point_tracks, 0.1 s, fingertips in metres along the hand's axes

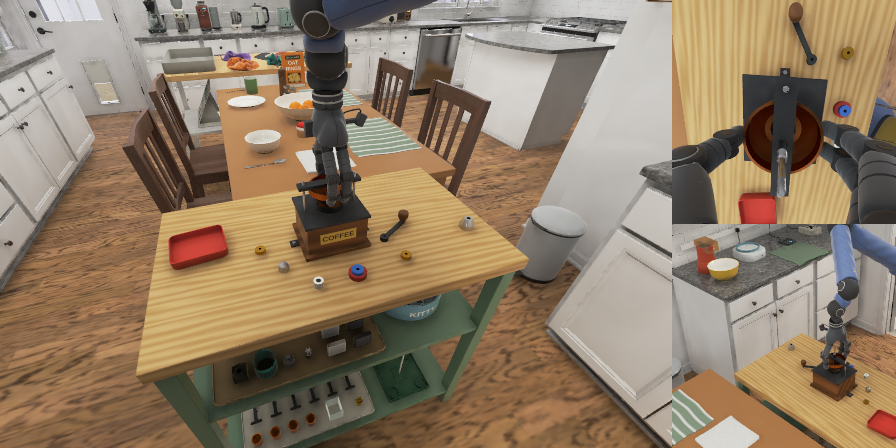R -15 -92 713, 1 79 61, 33 58 -75, 92, tips 0 -60 177, 15 55 178, -15 55 178. Base. Head -3 38. Camera 526, 0 -79 -62
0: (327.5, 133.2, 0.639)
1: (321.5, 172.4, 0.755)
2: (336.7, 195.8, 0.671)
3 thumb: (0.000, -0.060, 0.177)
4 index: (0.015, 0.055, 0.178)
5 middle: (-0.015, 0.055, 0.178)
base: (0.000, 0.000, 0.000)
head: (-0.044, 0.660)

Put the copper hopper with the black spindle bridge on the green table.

0: (327.4, 129.6, 0.635)
1: (322.3, 171.0, 0.745)
2: (335.6, 191.1, 0.672)
3 thumb: (0.000, -0.043, 0.176)
4 index: (0.015, 0.041, 0.177)
5 middle: (-0.015, 0.044, 0.177)
head: (-0.041, 0.661)
